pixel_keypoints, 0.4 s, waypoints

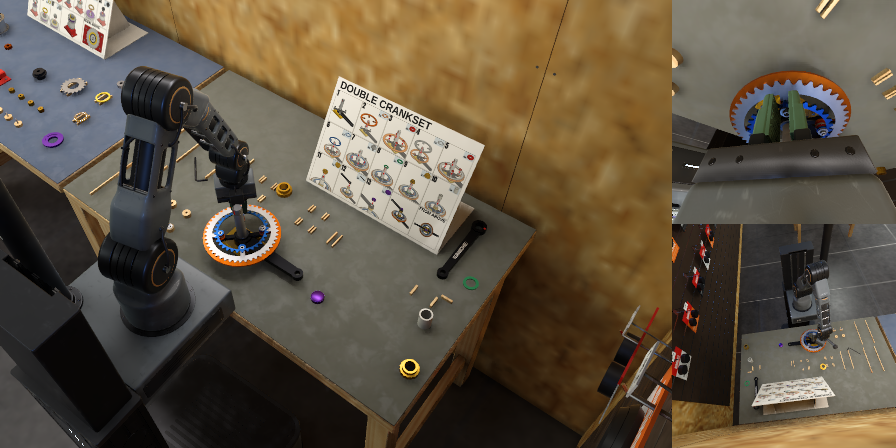R -244 -45 1580, 0 63 78, 98 -15 12, 14. Base. Camera 1273, 0 -63 -78

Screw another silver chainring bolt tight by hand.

R393426497395481493403468502 B500500500
